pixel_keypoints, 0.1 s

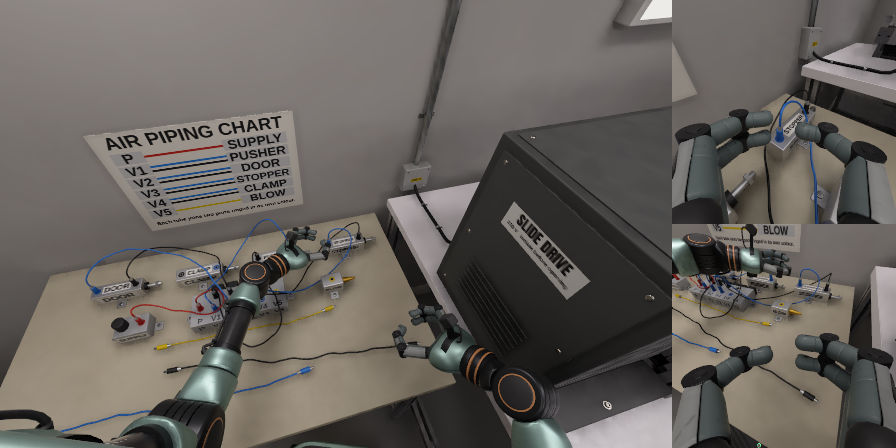R 147 207 615, -55 -17 82, 77 -47 42, 21, tips 0 -20 130, 12 19 130, -12 19 131. L -46 40 838, 62 -40 68, 77 48 -42, 22, tips 0 20 130, 12 -19 131, -12 -20 131. Base. Camera 770, 0 -66 -75

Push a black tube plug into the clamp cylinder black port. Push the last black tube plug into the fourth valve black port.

R618688502560654500575633504t500500499i500500500m500500500 L450532445488513455480504452t500500500i500500500m500502499 B500500500
